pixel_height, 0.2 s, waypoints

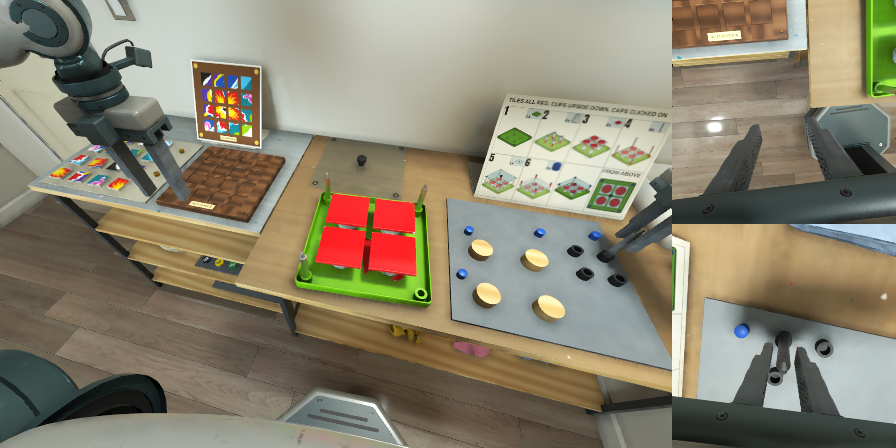R 698 497 368, 0 100 0, -17 0 -98, 30. L -319 328 360, 0 100 0, 99 0 -17, 60. Base. Camera 586, 0 76 64, 100 0 0

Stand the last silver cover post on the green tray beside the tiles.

R629239089500500500477 L164189258 B500500500
